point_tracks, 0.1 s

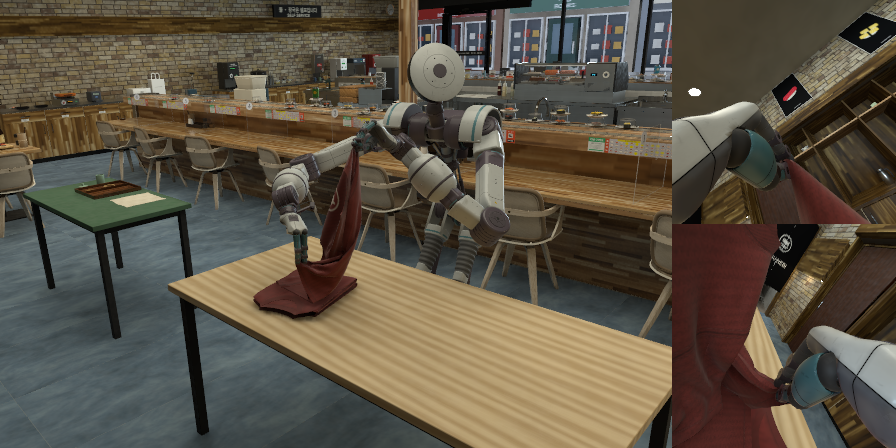R -123 123 2005, 10 99 2, 20 0 -98, 0, tips 20 49 154, 31 65 156, 6 63 154. L 77 -277 1975, -59 52 -61, 23 84 50, 0, tips 20 -46 153, 30 -64 155, 8 -55 151. Base. Camera 909, -4 -95 -30
0: (297.0, 223.9, 2.002)
1: (300.0, 257.4, 2.015)
2: (300.8, 257.8, 1.995)
3: (0.020, 0.049, 0.154)
4: (0.031, 0.065, 0.156)
5: (0.006, 0.063, 0.154)
10: (375.8, 129.1, 2.049)
11: (357.5, 146.2, 1.980)
12: (356.3, 141.0, 1.970)
13: (0.020, -0.046, 0.153)
14: (0.030, -0.064, 0.155)
15: (0.008, -0.055, 0.151)
base: (0.000, 0.000, 0.000)

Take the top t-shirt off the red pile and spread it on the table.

0: (295.6, 222.7, 2.008)
1: (298.4, 256.2, 2.019)
2: (299.0, 256.5, 1.999)
3: (0.027, 0.090, 0.135)
4: (0.028, 0.036, 0.142)
5: (0.007, 0.052, 0.148)
10: (373.3, 123.6, 2.045)
11: (354.7, 139.0, 1.973)
12: (353.7, 133.5, 1.963)
13: (0.026, -0.083, 0.137)
14: (0.028, -0.036, 0.142)
15: (0.007, -0.051, 0.148)
